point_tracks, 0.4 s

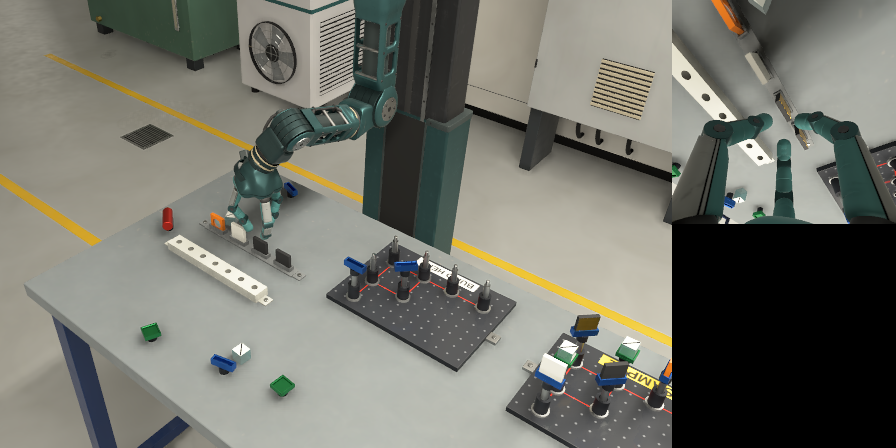R -157 5 1411, -1 81 58, 99 9 -10, 31, tips 0 -25 152, 20 12 153, -21 12 152. Base. Camera 1768, 2 -81 -59
0: (256.7, 176.3, 1.342)
1: (247.8, 224.3, 1.414)
2: (271.8, 226.6, 1.409)
3: (0.000, -0.025, 0.152)
4: (0.020, 0.012, 0.153)
5: (-0.021, 0.012, 0.152)
base: (0.000, 0.000, 0.000)

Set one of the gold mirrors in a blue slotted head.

0: (254.7, 177.2, 1.348)
1: (245.3, 224.4, 1.421)
2: (269.3, 227.3, 1.415)
4: (0.021, 0.012, 0.153)
5: (-0.021, 0.012, 0.153)
